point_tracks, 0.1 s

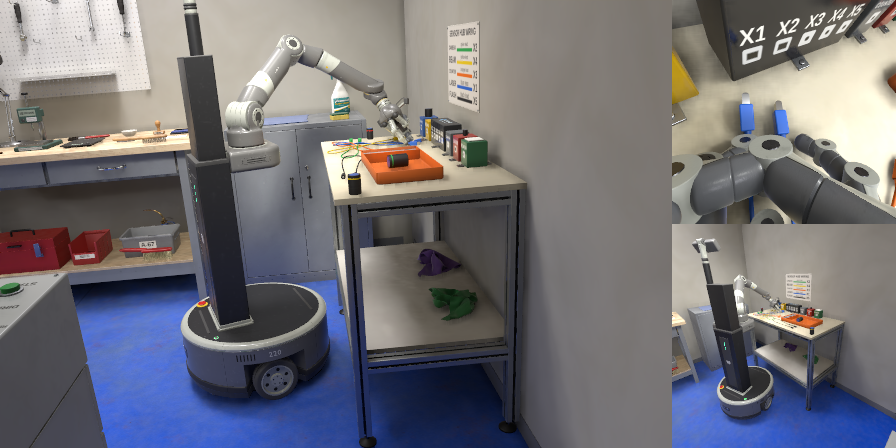R 295 -348 2353, 48 83 -27, -55 5 -83, 16, tips 0 -17 167, 30 -51 59, 0 22 178, -30 -52 58. Base. Camera 1274, -8 -95 -30
0: (391.2, 117.0, 2.384)
1: (407.8, 139.9, 2.367)
2: (404.0, 139.3, 2.338)
3: (0.000, -0.017, 0.167)
4: (0.030, -0.051, 0.059)
5: (0.000, 0.022, 0.178)
6: (-0.030, -0.052, 0.058)
base: (0.000, 0.000, 0.000)

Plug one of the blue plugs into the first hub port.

0: (393.0, 117.0, 2.382)
1: (409.6, 139.9, 2.365)
2: (405.8, 139.2, 2.335)
4: (0.030, -0.049, 0.055)
6: (-0.030, -0.050, 0.053)
base: (0.000, 0.000, -0.001)
